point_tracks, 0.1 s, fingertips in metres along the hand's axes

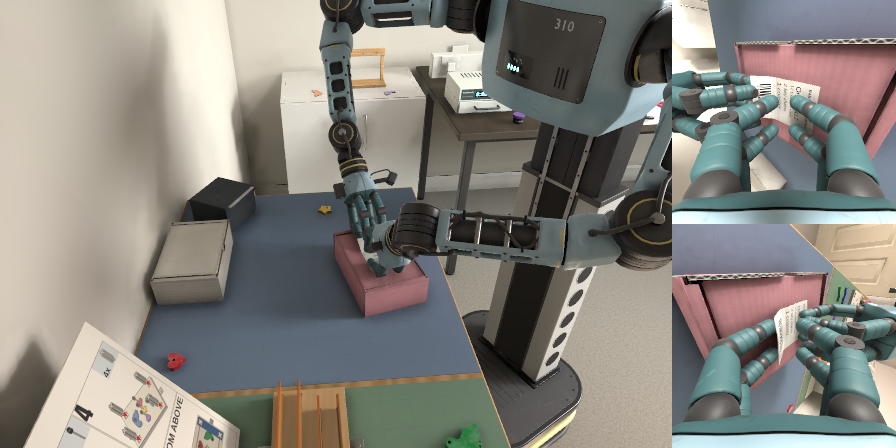R 74 24 988, 25 95 -18, 19 -23 -96, 18, tips 18 -15 131, 19 20 132, -19 22 131, -19 -14 132. L 86 58 944, -19 23 95, 24 95 -18, 11, tips 19 14 131, 19 -13 131, -19 -14 131, -19 13 131. Base. Camera 690, -2 -81 -59
0: (356.0, 180.6, 1.010)
1: (368.1, 236.0, 1.007)
2: (372.9, 232.3, 0.970)
3 thumb: (0.018, -0.015, 0.131)
4 index: (0.019, 0.020, 0.132)
5 middle: (-0.019, 0.022, 0.131)
6 ring: (-0.019, -0.014, 0.132)
10: (396.7, 240.4, 0.829)
11: (379.7, 259.4, 0.941)
12: (375.7, 244.6, 0.946)
13 thumb: (0.019, 0.014, 0.131)
14 index: (0.019, -0.013, 0.131)
15 middle: (-0.019, -0.014, 0.131)
16 ring: (-0.019, 0.013, 0.131)
base: (0.000, 0.000, 0.000)

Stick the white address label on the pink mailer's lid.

0: (355.5, 180.5, 1.009)
1: (367.5, 236.0, 1.007)
2: (372.6, 232.1, 0.969)
3 thumb: (0.019, -0.018, 0.131)
4 index: (0.019, 0.018, 0.131)
5 middle: (-0.019, 0.018, 0.130)
6 ring: (-0.019, -0.018, 0.130)
10: (396.6, 243.7, 0.833)
11: (380.6, 265.2, 0.944)
12: (375.0, 244.7, 0.952)
13 thumb: (0.019, 0.025, 0.135)
15 middle: (-0.019, -0.013, 0.131)
16 ring: (-0.019, 0.030, 0.135)
